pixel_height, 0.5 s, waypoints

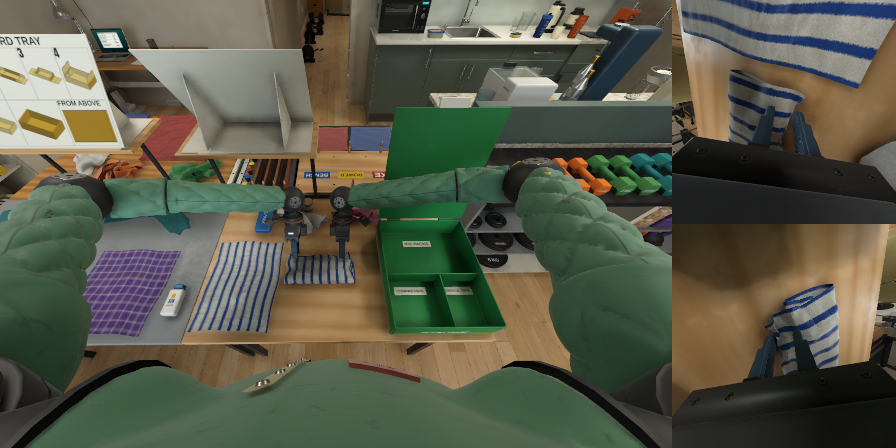R 23 733 426, -1 87 -50, 0 -50 -87, 25. L -150 734 427, 0 87 -50, 0 50 87, 26. Base. Head 0 52. Camera 764, 0 79 61, 100 0 0

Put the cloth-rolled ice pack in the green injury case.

R341246061515500500536 L292245061515496501536 B500500500 E500499
